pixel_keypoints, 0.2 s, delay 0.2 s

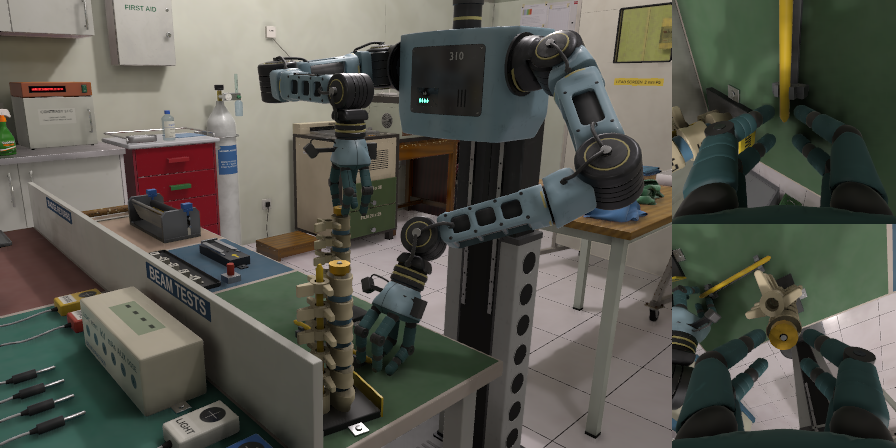R 27 -36 1074, 0 97 26, -30 -25 92, 37, tips 19 -26 131, 19 27 131, -19 27 131, -19 -27 131. L 68 229 907, -37 92 -9, 64 33 69, 19, tips 19 18 131, 19 -17 131, -19 -17 131, -19 17 131. Base. Camera 484, 0 -96 -26

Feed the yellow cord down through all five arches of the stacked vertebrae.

R513381500516475507510469493t500507500i500489500m500500500r500500500 L565602500547705502531699498i500500500m500500500r500500500 B500500500
